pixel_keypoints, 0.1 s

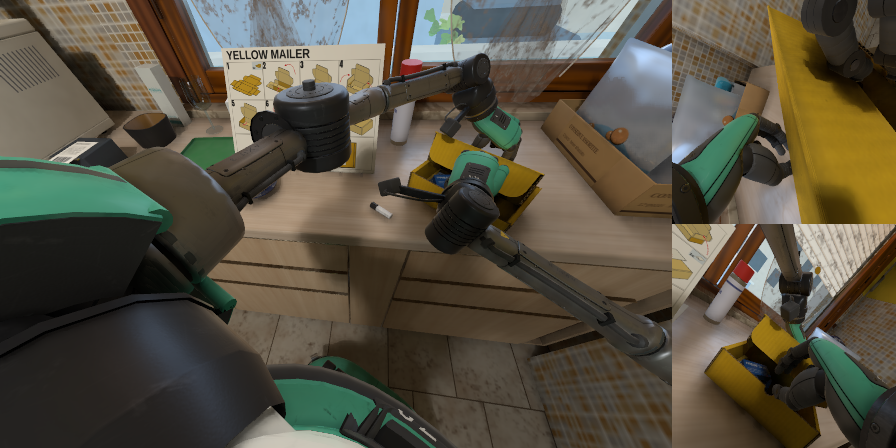R 246 -77 448, 36 14 92, 40 -91 -2, 19, tips 15 32 125, 24 61 125, 7 72 128, -10 40 66, -21 39 59. L 367 -152 551, 24 37 90, -82 -41 39, 14, tips 17 -32 125, 24 -60 125, 7 -61 125, -10 -40 66, -22 -39 59. Base. Head 34 46. Camera 413, -6 -63 -78

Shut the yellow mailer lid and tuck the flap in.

R627427472612471482622436477t500497500i500503500m499510500r499500500l500500500 L666356505637408506655415500t506502501i500501500m500500500r500500500l500500500 B500500500
